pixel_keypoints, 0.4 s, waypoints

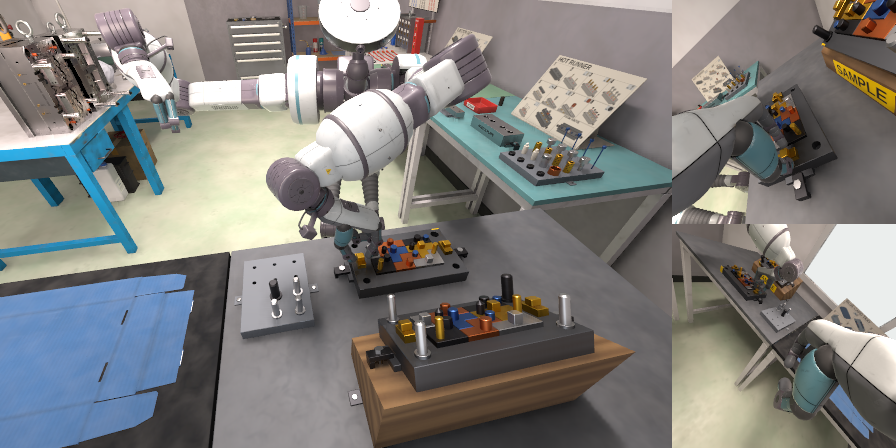R -444 -255 818, 1 77 64, 57 52 -64, 10, tips 24 37 133, 26 80 136, 9 54 93. L 57 71 706, 9 73 68, -95 26 -15, 6, tips 21 -38 153, 23 -79 154, 8 -50 84. Base. Camera 573, -1 -77 -64

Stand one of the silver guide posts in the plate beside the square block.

R320289500t500500500i500499500m500500499 L521476478516539480529533482t500503500i500499500m500497506 B500500500
